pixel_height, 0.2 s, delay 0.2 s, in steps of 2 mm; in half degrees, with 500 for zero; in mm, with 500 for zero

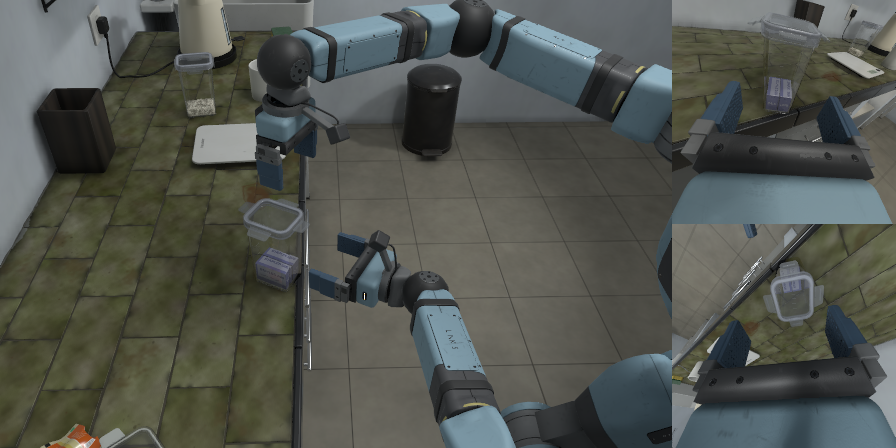R -73 543 805, -1 100 0, -46 0 -89, 94. L -4 710 754, -89 0 46, 46 0 89, 94. Camera 1600, 0 64 77, 100 -1 0

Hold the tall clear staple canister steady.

done
